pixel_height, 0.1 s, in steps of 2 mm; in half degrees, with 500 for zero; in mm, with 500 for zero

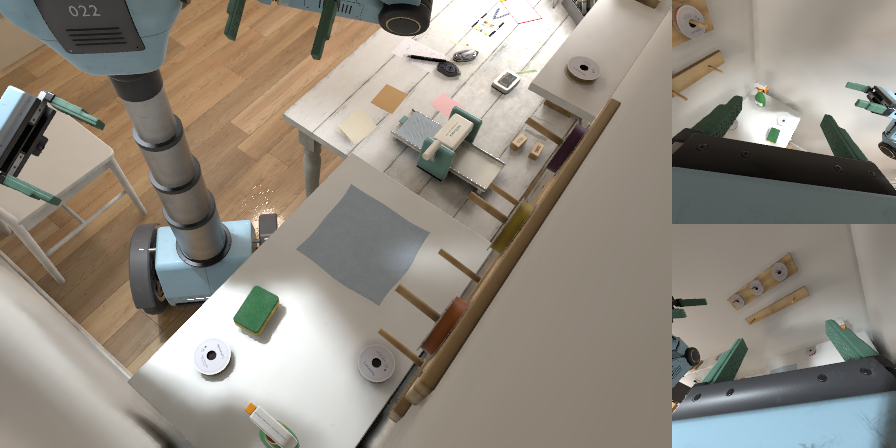R -339 563 409, 91 7 -41, -41 31 -86, 110. L -61 448 532, -24 50 -84, -96 2 29, 110. Camera 1965, 4 87 49, 100 -5 0

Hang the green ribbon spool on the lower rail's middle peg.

R078168690500500500500 L274052747500500500500
